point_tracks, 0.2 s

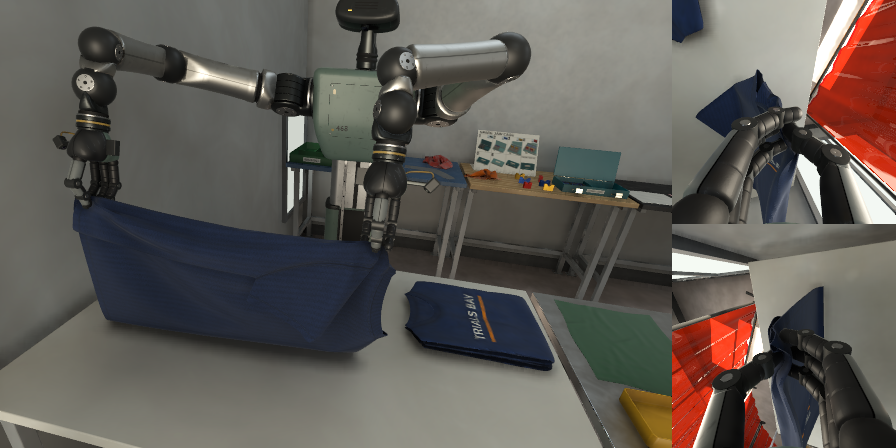R -515 -48 759, -11 99 11, 16 -9 98, 4, tips 0 -9 142, 23 4 143, 0 12 146, -23 5 144. L 75 34 664, -13 99 11, -17 9 -98, 1, tips 0 7 144, 23 10 140, 0 -11 147, -23 -1 145. Base. Camera 645, 6 -91 -41
0: (91.9, 142.6, 0.745)
1: (85.1, 200.6, 0.747)
2: (94.6, 200.2, 0.770)
3: (0.000, -0.009, 0.142)
4: (0.023, 0.004, 0.143)
5: (0.000, 0.012, 0.146)
6: (-0.023, 0.005, 0.144)
10: (384.8, 176.0, 0.651)
11: (375.2, 242.0, 0.654)
12: (375.9, 240.5, 0.675)
13: (0.000, 0.007, 0.144)
14: (0.023, 0.010, 0.140)
15: (0.000, -0.011, 0.147)
16: (-0.023, -0.001, 0.145)
base: (0.000, 0.000, 0.000)

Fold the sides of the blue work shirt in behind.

0: (92.1, 142.5, 0.746)
1: (86.1, 200.4, 0.749)
2: (94.0, 200.1, 0.769)
3: (0.000, 0.009, 0.132)
4: (0.023, 0.000, 0.142)
5: (0.000, -0.001, 0.142)
6: (-0.023, -0.002, 0.141)
10: (384.9, 175.5, 0.651)
11: (375.3, 241.4, 0.655)
12: (376.0, 240.0, 0.674)
13: (0.000, -0.016, 0.130)
15: (0.000, 0.006, 0.140)
16: (-0.023, 0.009, 0.140)
